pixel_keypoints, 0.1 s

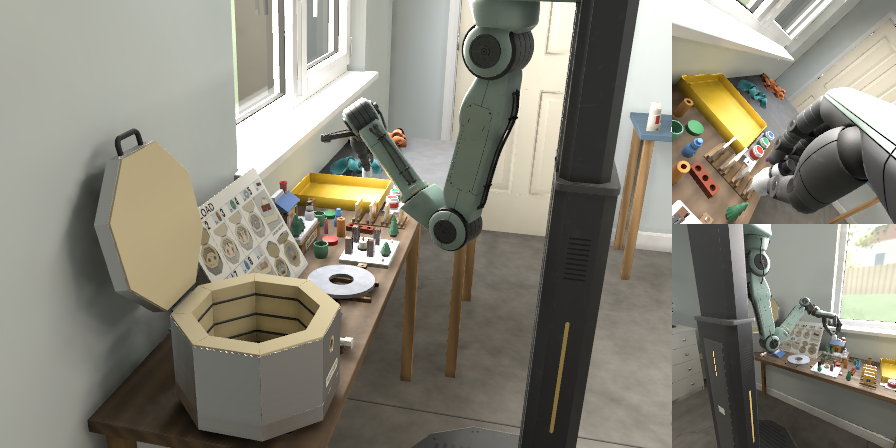R 82 -170 1968, 17 73 66, 2 -68 74, 11, tips 19 40 149, 31 70 150, 8 71 150, -13 51 68. Base. Camera 846, 1 -93 -38

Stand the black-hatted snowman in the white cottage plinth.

R534372511538428512537421508t502510498i499496498m500494498r500499500 B500500500
